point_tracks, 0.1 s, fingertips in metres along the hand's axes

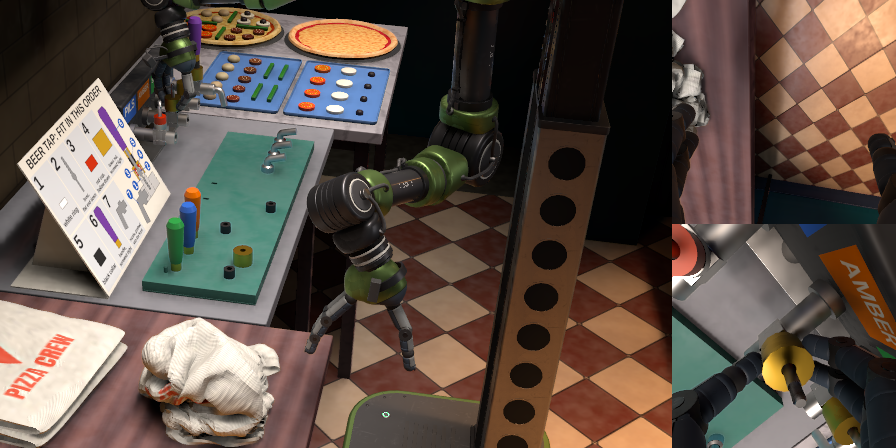R -359 -275 2178, -18 79 59, -72 -52 47, 28, tips 0 -23 145, 12 22 146, -12 22 146. L 37 190 1469, -18 92 35, 98 20 -4, 126, tips 0 75 145, 12 -74 147, -12 -74 147. Base. Camera 994, 6 -87 -50
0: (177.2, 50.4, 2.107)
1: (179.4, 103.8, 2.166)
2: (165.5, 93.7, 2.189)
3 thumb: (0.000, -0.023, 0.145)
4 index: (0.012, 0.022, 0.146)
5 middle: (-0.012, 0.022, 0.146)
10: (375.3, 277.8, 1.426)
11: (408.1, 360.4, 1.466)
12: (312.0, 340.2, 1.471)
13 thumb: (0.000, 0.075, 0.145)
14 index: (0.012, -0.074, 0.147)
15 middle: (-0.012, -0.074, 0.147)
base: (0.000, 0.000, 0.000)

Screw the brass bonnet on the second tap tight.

0: (171.4, 51.1, 2.101)
1: (172.7, 102.9, 2.165)
2: (171.2, 94.6, 2.190)
3 thumb: (0.000, -0.008, 0.140)
4 index: (0.012, 0.012, 0.143)
5 middle: (-0.012, 0.011, 0.143)
10: (375.2, 277.7, 1.427)
11: (408.1, 360.2, 1.466)
12: (312.0, 340.2, 1.471)
